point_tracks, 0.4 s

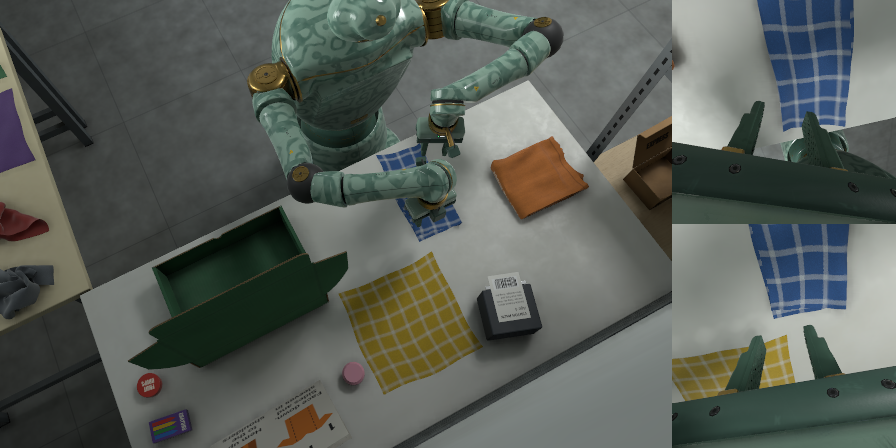R 225 -17 1387, 8 36 93, 90 -43 9, 43. L 254 -190 1456, 1 40 92, -100 1 1, 43. Base. Camera 2210, -5 -37 -93
0: (430.2, 196.1, 1.276)
1: (415.1, 221.5, 1.384)
2: (437.6, 210.5, 1.390)
10: (440.6, 123.7, 1.346)
11: (421.0, 149.7, 1.456)
12: (445.4, 149.5, 1.455)
base: (0.000, 0.000, 0.000)

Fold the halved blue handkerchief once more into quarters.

0: (414.4, 196.8, 1.281)
1: (400.6, 217.8, 1.395)
2: (425.7, 212.8, 1.392)
10: (448.4, 125.6, 1.350)
11: (427.4, 149.9, 1.462)
12: (451.5, 154.2, 1.457)
